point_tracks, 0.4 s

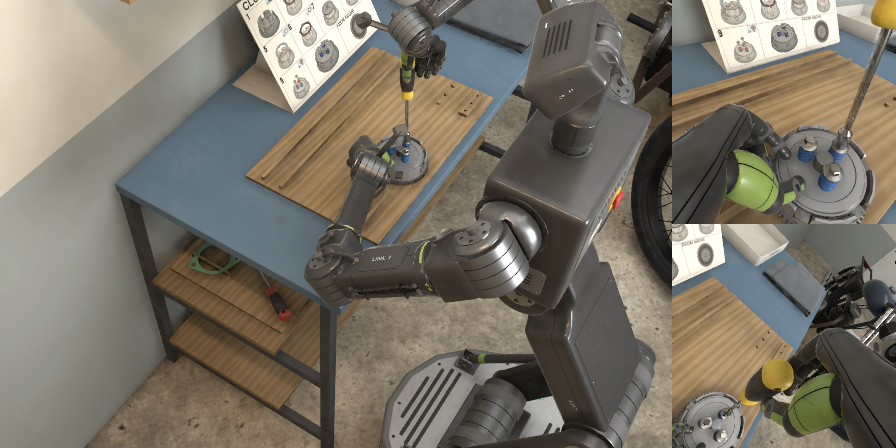R 164 -318 1752, -2 62 79, 42 -71 57, 19, tips 22 30 124, 15 71 127, 4 55 123, -12 55 121, -27 57 109. L 112 -150 1892, 50 17 85, 61 63 -49, 11, tips 19 -28 124, 17 -64 125, 7 -44 73, -10 -41 65, -21 -39 59. Base. Camera 1434, 1 -63 -78
0: (418.1, 26.4, 1.657)
1: (409.2, 77.8, 1.741)
2: (416.1, 66.6, 1.763)
3: (0.022, 0.030, 0.124)
4: (0.015, 0.071, 0.127)
5: (0.004, 0.055, 0.123)
6: (-0.012, 0.055, 0.121)
7: (-0.027, 0.057, 0.109)
10: (358.7, 143.8, 1.791)
11: (388.3, 161.0, 1.885)
12: (379.8, 153.0, 1.900)
13: (0.019, -0.028, 0.124)
14: (0.017, -0.064, 0.125)
15: (0.007, -0.044, 0.073)
16: (-0.010, -0.041, 0.065)
17: (-0.021, -0.039, 0.059)
base: (0.000, 0.000, 0.000)

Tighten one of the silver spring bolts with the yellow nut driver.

0: (417.2, 26.0, 1.659)
1: (406.2, 81.0, 1.735)
2: (417.3, 62.7, 1.771)
3: (0.015, 0.017, 0.124)
4: (0.020, 0.077, 0.126)
5: (0.004, 0.076, 0.126)
6: (-0.012, 0.077, 0.121)
7: (-0.027, 0.079, 0.109)
10: (358.7, 147.0, 1.797)
11: (388.4, 165.1, 1.891)
12: (379.2, 156.8, 1.907)
13: (0.016, -0.027, 0.124)
14: (0.016, -0.066, 0.125)
15: (0.007, -0.044, 0.072)
16: (-0.010, -0.041, 0.064)
17: (-0.021, -0.039, 0.058)
